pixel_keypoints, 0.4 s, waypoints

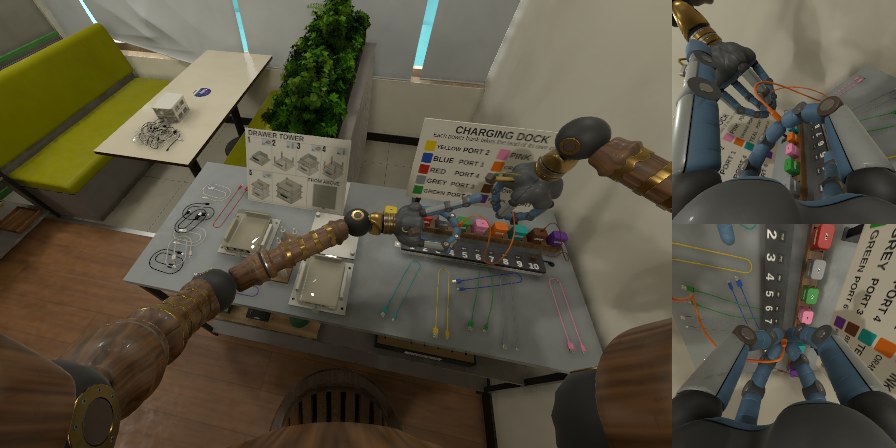R 491 -37 775, 1 47 88, 77 -57 29, 10, tips 0 -15 179, 16 0 179, 0 15 180, -15 -1 179. L 342 11 735, 99 5 -9, -10 81 -58, 0, tips 0 9 163, 124 0 174, 0 -10 163, -122 0 175. Base. Head 0 54. Camera 884, 0 -59 -81

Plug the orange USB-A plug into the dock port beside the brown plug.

R714469577687508561690502558t500503499i495498498m498495497r509502495 L609507485654517485652504492t500488490i505500497m500518484r500500500 B500500500 E500500
